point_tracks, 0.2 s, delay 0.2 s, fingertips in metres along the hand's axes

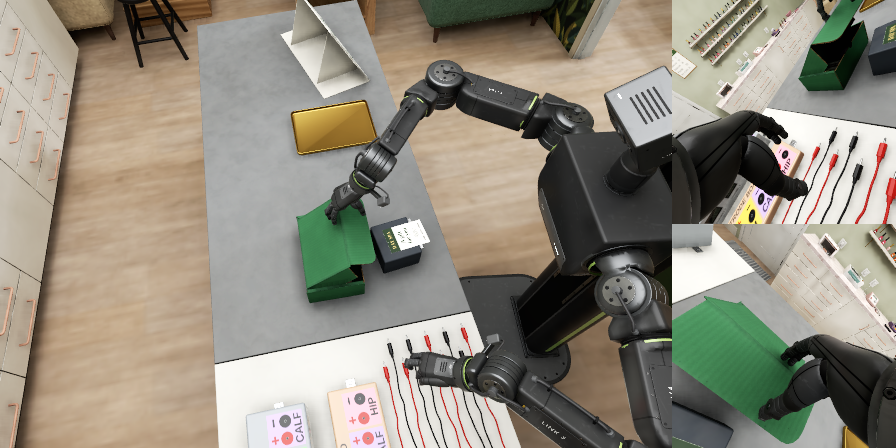R 34 -22 1142, 18 47 86, -97 24 7, 66, tips 13 2 106, 20 81 106, 5 81 106, -8 34 53, -18 33 47. L 200 316 946, -4 48 88, 95 29 -12, 60, tips 12 -3 104, 20 -76 105, 5 -75 105, -8 -34 56, -18 -33 50. Base. Camera 1156, -4 -50 -86
0: (340.2, 190.1, 1.038)
1: (363.9, 210.8, 1.139)
2: (332.2, 218.7, 1.145)
3 thumb: (0.013, 0.002, 0.106)
4 index: (0.020, 0.081, 0.106)
5 middle: (0.005, 0.081, 0.106)
6 ring: (-0.008, 0.034, 0.053)
7 little: (-0.018, 0.033, 0.047)
10: (441.2, 356.8, 0.840)
11: (445.1, 374.5, 0.941)
12: (409.4, 362.3, 0.950)
13 thumb: (0.012, -0.003, 0.104)
14 index: (0.020, -0.076, 0.105)
15 middle: (0.005, -0.075, 0.105)
16 ring: (-0.008, -0.034, 0.056)
17 little: (-0.018, -0.033, 0.050)
base: (0.000, 0.000, 0.000)

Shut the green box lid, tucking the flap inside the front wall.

0: (336.7, 191.5, 1.041)
1: (360.1, 212.2, 1.141)
2: (329.9, 219.7, 1.147)
3 thumb: (0.013, 0.004, 0.106)
4 index: (0.020, 0.079, 0.106)
5 middle: (0.005, 0.079, 0.106)
10: (441.0, 356.7, 0.841)
11: (445.0, 374.4, 0.941)
12: (409.1, 362.2, 0.950)
17 little: (-0.018, -0.033, 0.049)
